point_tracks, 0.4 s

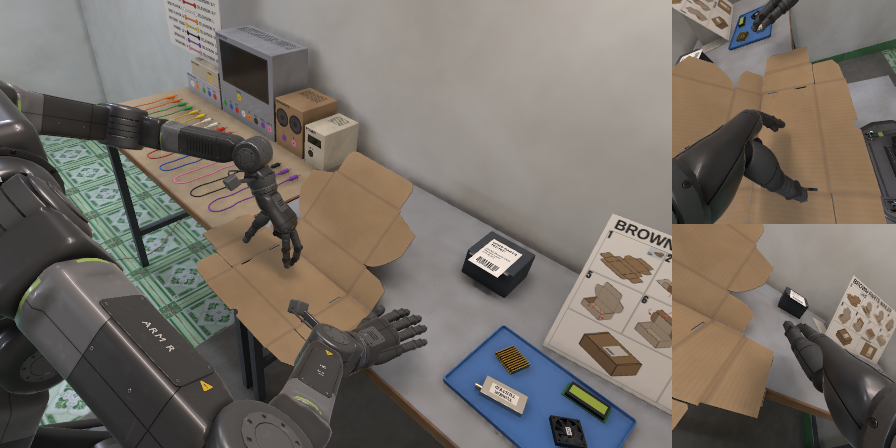R 69 243 848, 7 60 80, 78 -53 33, 30, tips 55 104 75, 27 143 97, 4 153 102, -18 145 97, -40 122 86. L -156 60 1030, -32 81 50, -87 -46 17, 96, tips 15 11 123, 23 -103 125, 6 -106 125, -10 -39 65, -21 -39 59. Base. Camera 1555, 6 -79 -61
0: (371.5, 325.1, 0.752)
1: (361.7, 359.7, 0.840)
2: (381.6, 343.3, 0.856)
3: (0.055, 0.104, 0.075)
4: (0.027, 0.143, 0.097)
5: (0.004, 0.153, 0.102)
6: (-0.018, 0.145, 0.097)
7: (-0.040, 0.122, 0.086)
10: (281.1, 206.3, 0.970)
11: (246.1, 237.6, 1.040)
12: (288.9, 261.2, 1.020)
13: (0.015, 0.011, 0.123)
14: (0.023, -0.103, 0.125)
15: (0.006, -0.106, 0.125)
16: (-0.010, -0.039, 0.065)
17: (-0.021, -0.039, 0.059)
base: (0.000, 0.000, 0.000)

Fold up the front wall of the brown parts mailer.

0: (325.6, 339.0, 0.742)
1: (321.7, 374.5, 0.827)
2: (341.4, 356.5, 0.845)
3: (0.055, 0.104, 0.074)
4: (0.026, 0.143, 0.097)
6: (-0.018, 0.144, 0.097)
7: (-0.040, 0.123, 0.085)
10: (281.4, 212.9, 0.975)
11: (257.2, 243.5, 1.065)
12: (295.7, 266.7, 1.023)
13: (0.015, 0.012, 0.124)
14: (0.023, -0.105, 0.125)
16: (-0.010, -0.040, 0.066)
17: (-0.021, -0.038, 0.059)
